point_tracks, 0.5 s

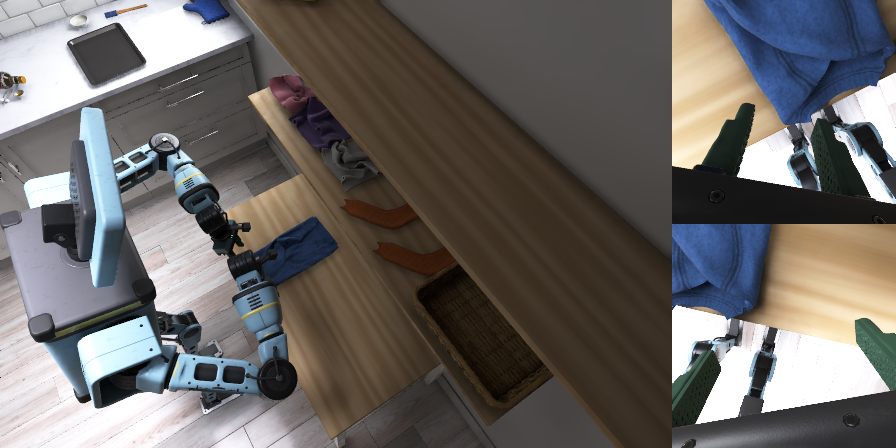R -236 199 1361, 6 42 91, 85 46 -27, 110. L -338 94 1496, 21 52 83, -14 85 -50, 47. Base. Camera 2236, -1 -50 -87
0: (250.5, 274.7, 1.253)
1: (243.2, 276.4, 1.379)
2: (276.5, 297.0, 1.344)
10: (222.1, 232.8, 1.397)
11: (234.5, 259.1, 1.479)
12: (239.4, 241.8, 1.513)
base: (0.000, 0.000, 0.000)

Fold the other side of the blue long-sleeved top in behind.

0: (256.2, 282.2, 1.256)
1: (245.3, 286.3, 1.377)
2: (283.7, 297.8, 1.357)
10: (227.1, 243.5, 1.432)
11: (239.3, 267.9, 1.513)
12: (246.6, 256.6, 1.534)
